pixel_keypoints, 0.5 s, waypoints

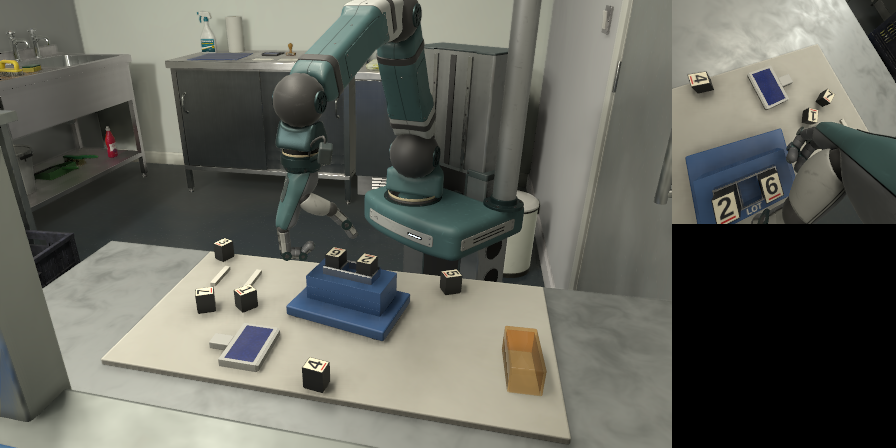R -12 38 845, 62 69 37, -78 59 21, 51, tips 15 2 124, 23 67 95, 5 69 100. Base. Camera 1321, -2 -91 -41

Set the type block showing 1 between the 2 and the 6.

R436472454491507523462563485t500499500i500500500m500501500 B500500500
